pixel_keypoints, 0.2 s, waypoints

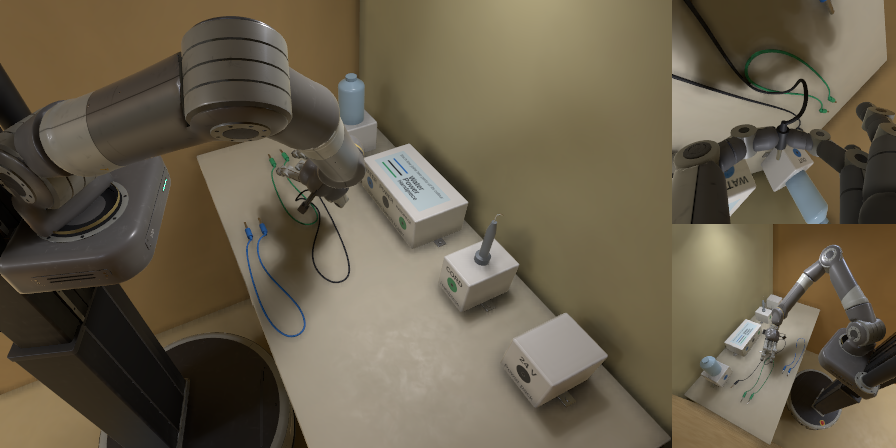R -47 -95 1078, -20 8 98, -76 -64 -10, 6, tips 0 -18 158, 30 93 176, 0 12 160, -30 93 177. Base. Camera 816, -3 -69 -72

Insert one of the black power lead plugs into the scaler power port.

R495450484490463486485453487t500511494i500501500m500482489r500501499 B500500500
